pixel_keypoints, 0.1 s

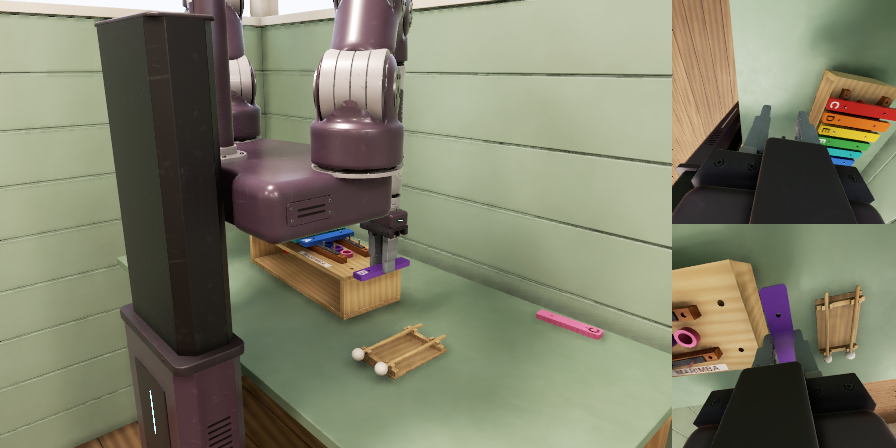R 99 84 1081, 0 95 30, 62 23 -75, 29. L -315 -102 1280, 0 95 30, 81 -17 57, 37. Base. Camera 1298, 0 -95 -30

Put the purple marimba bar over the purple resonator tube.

R533457535526531530538539538 L372367500 B500500500
